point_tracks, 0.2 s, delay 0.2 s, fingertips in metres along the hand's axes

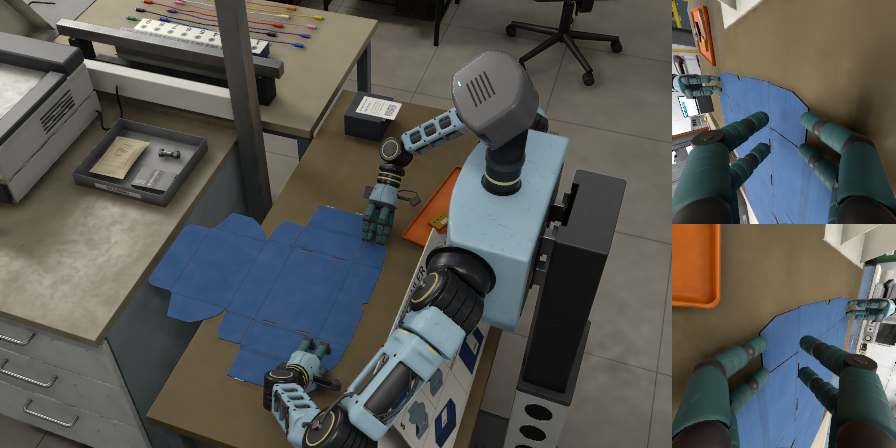R 95 34 1981, -25 97 -5, -25 -12 -96, 30, tips 18 -23 131, 19 23 131, -19 23 131, -19 -23 131. L -41 296 1739, 30 -11 95, -19 97 18, 30, tips 18 24 131, 19 -23 131, -19 -23 131, -19 24 131. Base. Camera 1491, -4 -69 -72
0: (385.3, 190.2, 1.988)
1: (375.3, 237.7, 2.005)
2: (371.1, 235.6, 1.957)
3 thumb: (0.018, -0.023, 0.131)
4 index: (0.019, 0.023, 0.131)
5 middle: (-0.019, 0.023, 0.131)
6 ring: (-0.019, -0.023, 0.131)
10: (297.4, 374.5, 1.626)
11: (314.2, 368.9, 1.744)
12: (318.5, 347.6, 1.735)
13 thumb: (0.018, 0.024, 0.131)
14 index: (0.019, -0.023, 0.131)
15 middle: (-0.019, -0.023, 0.131)
16 ring: (-0.019, 0.024, 0.131)
base: (0.000, 0.000, 0.000)

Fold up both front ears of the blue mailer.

0: (384.5, 189.6, 1.978)
1: (374.4, 237.3, 1.996)
2: (370.2, 235.1, 1.947)
3 thumb: (0.018, -0.024, 0.131)
4 index: (0.019, 0.024, 0.131)
6 ring: (-0.019, -0.025, 0.131)
10: (298.4, 370.1, 1.624)
11: (315.0, 365.1, 1.742)
12: (319.5, 343.0, 1.733)
13 thumb: (0.018, 0.025, 0.132)
15 middle: (-0.019, -0.023, 0.132)
16 ring: (-0.019, 0.024, 0.132)
